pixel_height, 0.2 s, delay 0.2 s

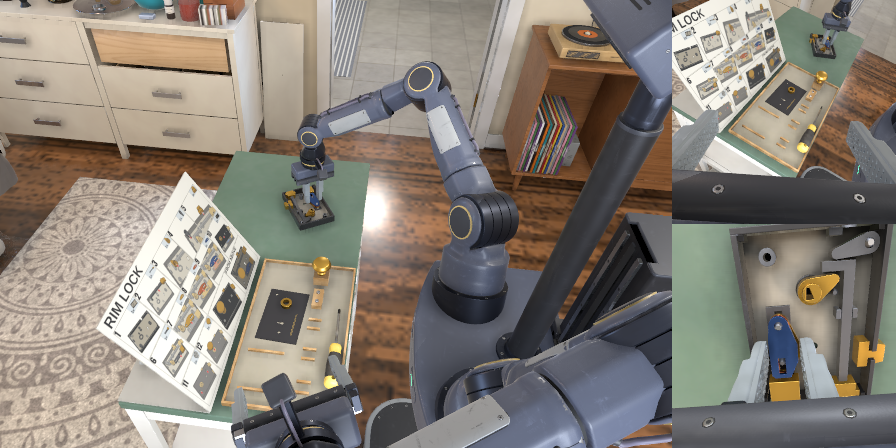R -43 922 1072, 0 100 0, -91 0 -41, 27. L -44 557 296, -22 50 84, 94 -11 32, 110. Base. Camera 948, 2 69 72, 100 -3 0

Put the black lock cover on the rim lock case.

R314191057500512500500 L288382391500500500500 B500500500
